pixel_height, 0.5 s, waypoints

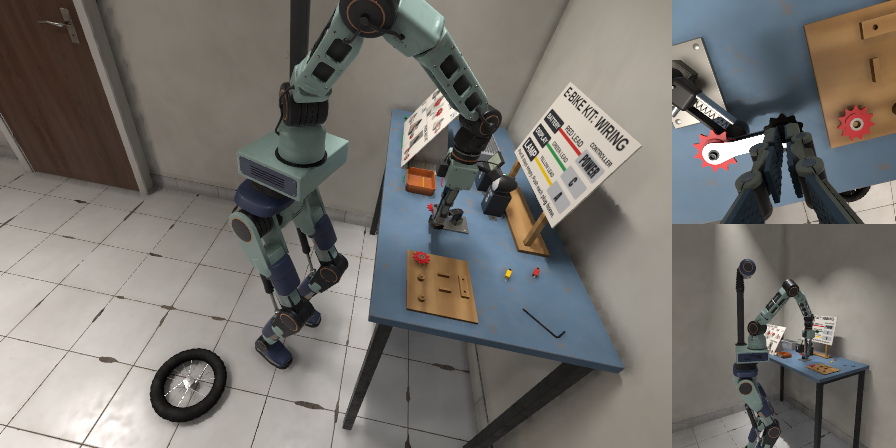R 347 558 696, 0 100 -1, -16 -1 -99, 6. Base. Camera 662, 7 66 75, 99 -11 0

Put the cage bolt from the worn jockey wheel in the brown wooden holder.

R439215105500504500514 B500500500
